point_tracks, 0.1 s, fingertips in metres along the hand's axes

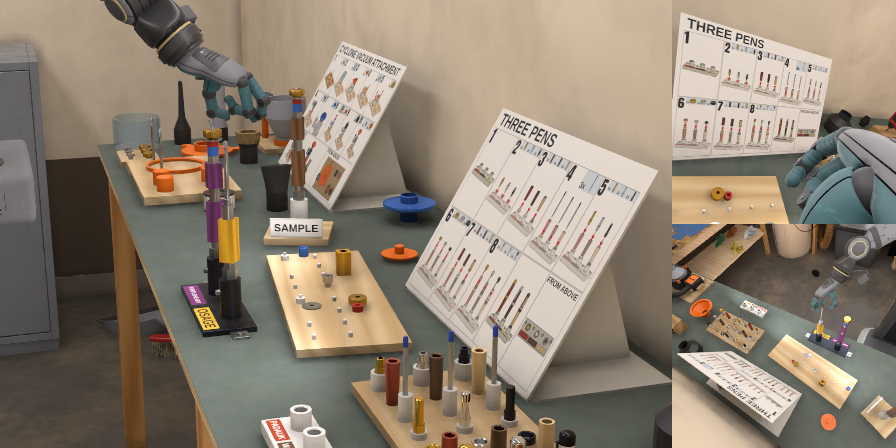R -127 -136 1498, 19 83 52, 86 11 -50, 20, tips 14 17 90, 14 62 91, 6 37 62. Base. Camera 1339, -1 -96 -28
0: (217.6, 39.2, 1.435)
1: (227.6, 120.6, 1.508)
2: (252.2, 122.5, 1.488)
3 thumb: (0.014, 0.017, 0.090)
4 index: (0.014, 0.062, 0.091)
5 middle: (0.006, 0.037, 0.062)
base: (0.000, 0.000, 0.000)

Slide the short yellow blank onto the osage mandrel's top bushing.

0: (244.0, 51.1, 1.487)
1: (258.7, 128.8, 1.559)
2: (279.2, 132.0, 1.533)
5 middle: (0.006, 0.037, 0.061)
